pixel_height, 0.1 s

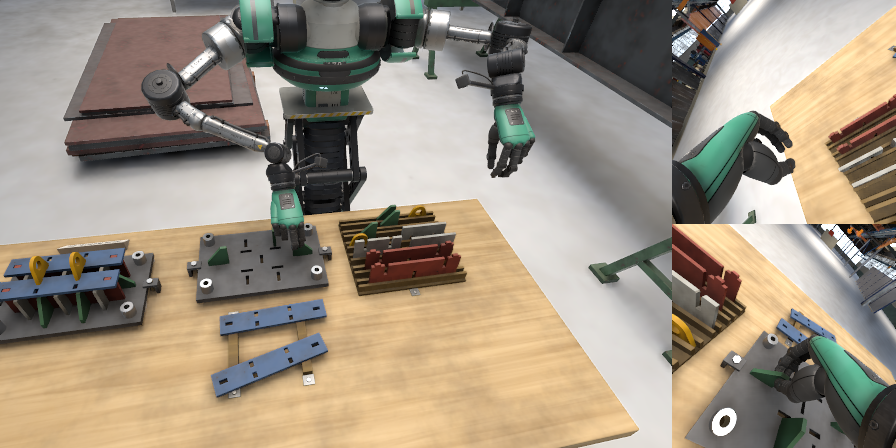R -70 727 712, 3 100 -4, 23 -4 -97, 4, tips 15 38 124, 23 57 125, 6 57 125, -10 42 56, -22 42 51. L 382 509 748, 1 100 0, -20 0 98, 15, tips 15 -32 124, 23 -62 125, 6 -62 125, -10 -40 66, -22 -39 60. Base. Camera 794, 3 68 73, 100 -4 0

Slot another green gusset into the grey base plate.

R295240068500500500502t500499500i500502500m500502500r500500500l500500500 L494167286500500500501t500499500i500501500l500500500 B500500500
